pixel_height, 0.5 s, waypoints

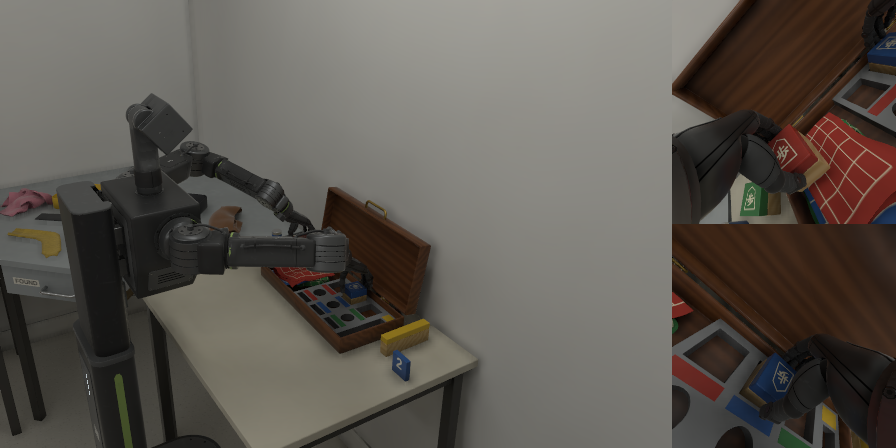R 69 977 1651, 0 100 -1, 87 1 50, 61, tips 13 2 105, 17 76 106, 3 77 105, -11 77 103, -23 77 91. L -97 924 1840, 0 100 0, -91 0 -42, 49, tips 14 -9 105, 17 -71 105, 3 -71 105, -10 -70 102, -24 -68 92. Base. Camera 1048, 1 42 91, 100 -2 0

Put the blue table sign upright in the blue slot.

R357284097501499499488t500506500i500498500m500498500r500499499l500499500 L303242124500499500485t499482497i501511499m500505499r500502501l500500500 B500500500
